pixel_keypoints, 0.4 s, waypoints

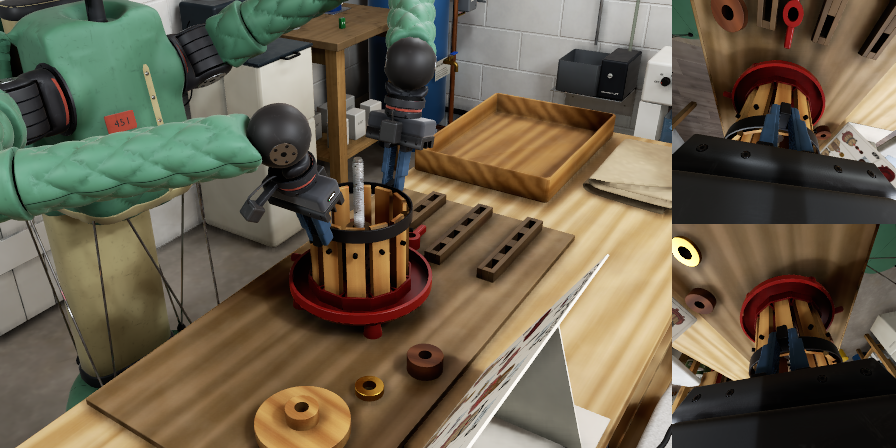R -25 16 1144, 25 65 72, -81 -27 52, 14. L 101 -72 1294, -12 95 30, 81 26 -52, 14. Camera 1629, -3 -87 -49

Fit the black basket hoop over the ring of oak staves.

R462444505488525507478520501 L566346504561448506552444501
